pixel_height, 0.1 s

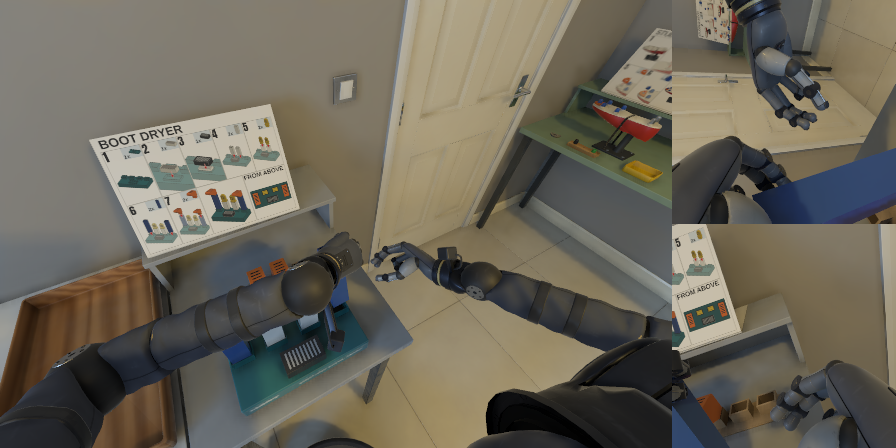R 104 560 381, -81 58 -4, -5 0 100, 28, tips 15 25 125, 24 68 126, 6 68 125, -10 40 66, -22 39 60. L -9 495 361, -33 72 61, -88 -1 -47, 38, tips 18 -22 126, 20 -75 125, 3 -75 125, -10 -40 66, -22 -39 60. Base. Camera 750, 0 73 69, 100 0 0

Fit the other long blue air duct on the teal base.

R378268191500500500501t500500500i499500500m500499500r500500500l501500499 L331263241501501500485t500481496i500512498m500507498r500500500l500500500 B500500500
